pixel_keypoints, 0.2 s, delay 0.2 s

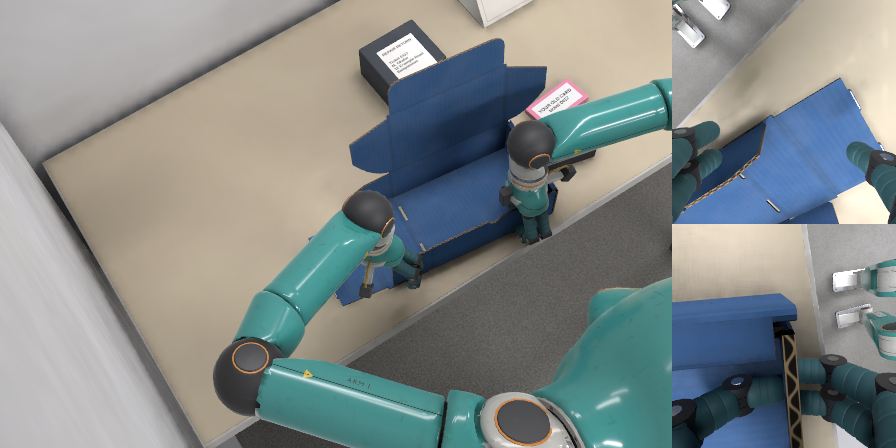R 316 2 1687, 10 52 85, 39 77 -51, 0, tips 0 -7 127, 12 8 129, -12 9 129. L 69 74 1595, 10 36 93, -97 -17 18, 95, tips 0 57 146, 12 -56 147, -12 -56 147. Base. Camera 2315, -9 -47 -88

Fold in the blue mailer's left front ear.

R688447505681498505687511505t500513491i500487494m500487493 L520525516483552516571575514t500518500i500482500m500482500 B500500500
